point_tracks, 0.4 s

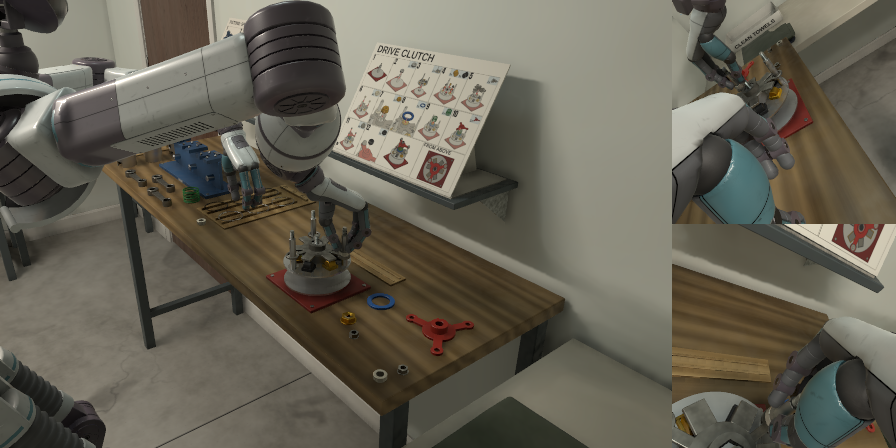R 17 42 1279, 1 91 43, 99 -7 11, 6, tips 21 44 153, 34 71 154, 9 68 153. L -239 -66 1474, 0 90 43, -65 -33 68, 46, tips 21 -24 153, 34 -91 155, 9 -91 154. Base. Camera 702, 0 -91 -42
0: (342.2, 191.9, 1.228)
1: (337.0, 242.4, 1.278)
2: (348.4, 241.6, 1.281)
3: (0.021, 0.044, 0.153)
4: (0.034, 0.071, 0.154)
5: (0.009, 0.068, 0.153)
10: (238.7, 152.6, 1.422)
11: (235.1, 193.4, 1.497)
12: (249.0, 201.2, 1.452)
13: (0.021, -0.024, 0.153)
14: (0.034, -0.091, 0.155)
15: (0.009, -0.091, 0.154)
base: (0.000, 0.000, 0.000)

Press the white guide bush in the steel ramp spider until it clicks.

0: (342.3, 191.0, 1.226)
1: (337.0, 241.6, 1.275)
2: (348.2, 240.8, 1.278)
3: (0.021, 0.045, 0.152)
4: (0.034, 0.070, 0.154)
5: (0.009, 0.070, 0.155)
10: (238.9, 152.9, 1.423)
11: (235.2, 193.7, 1.497)
12: (249.1, 201.4, 1.452)
